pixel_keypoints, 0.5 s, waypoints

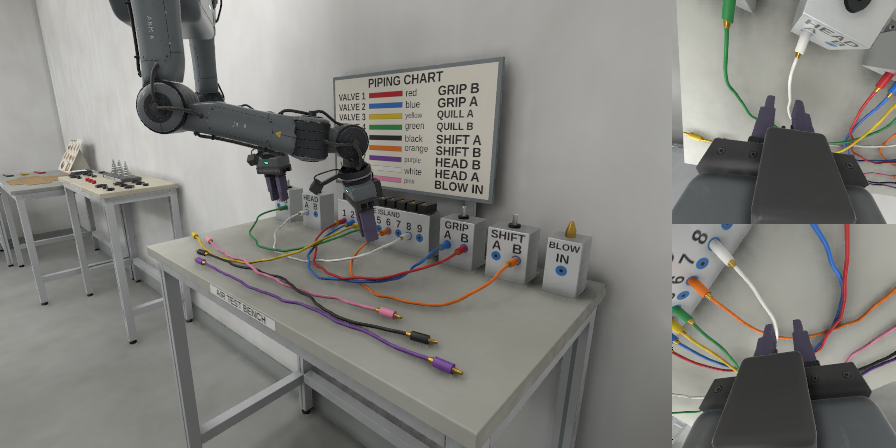R 73 20 887, 23 90 36, 21 32 -92, 26. L -168 -83 1185, 14 93 34, 81 9 -58, 27. Base. Camera 344, -3 -96 -26

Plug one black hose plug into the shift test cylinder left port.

R545471270563561263558577250 L435398500
